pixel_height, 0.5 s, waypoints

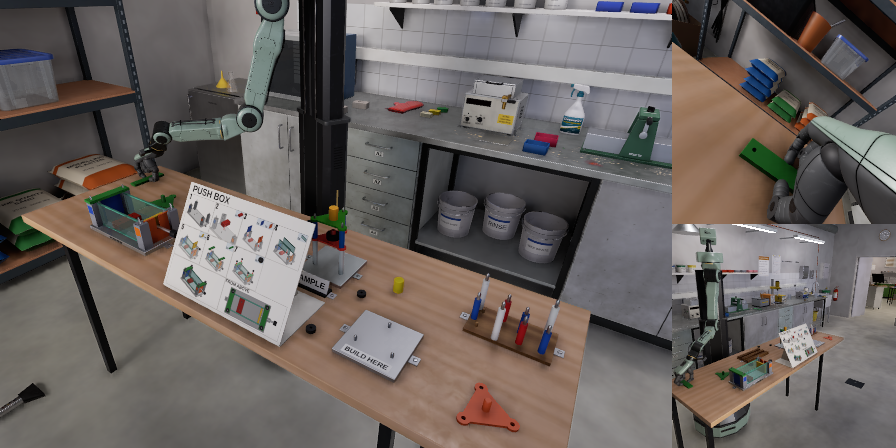R -778 736 1641, -3 100 2, -84 -3 54, 14, tips 22 33 129, 23 79 130, 8 52 79, -13 49 71. Base. Camera 734, 1 49 87, 100 -2 0

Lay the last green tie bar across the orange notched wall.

R146171044500490499486t500505498i501493498m500502496r500502496 B500500500
